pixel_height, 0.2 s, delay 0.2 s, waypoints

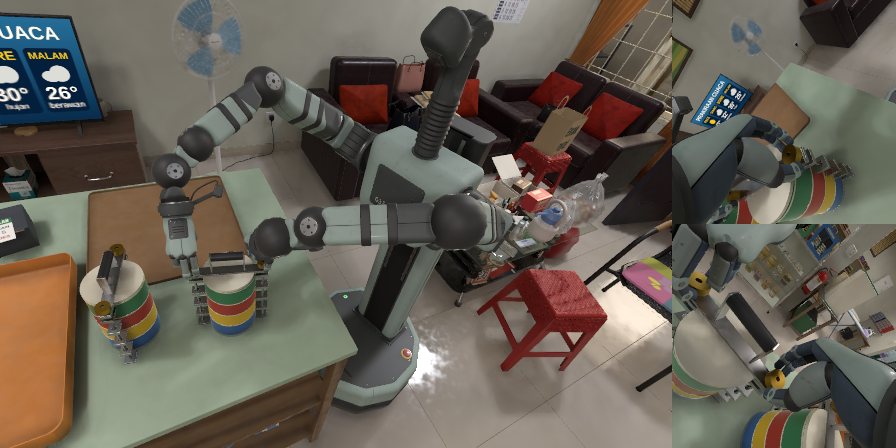R -218 596 471, 1 100 1, 30 1 -95, 25, tips 12 20 105, 20 58 105, 5 57 106, -9 36 47. L -73 597 503, 0 100 0, 46 0 -89, 24, tips 12 -22 104, 20 -59 105, 5 -58 105, -9 -35 48. Base. Camera 810, 10 67 73, 99 -15 0

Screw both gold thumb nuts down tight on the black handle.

R191265214499454499504t500497499i500501500m500503500r500499500 L263261214500455500503t500501500i500498500m500499500r500500500 B500500500
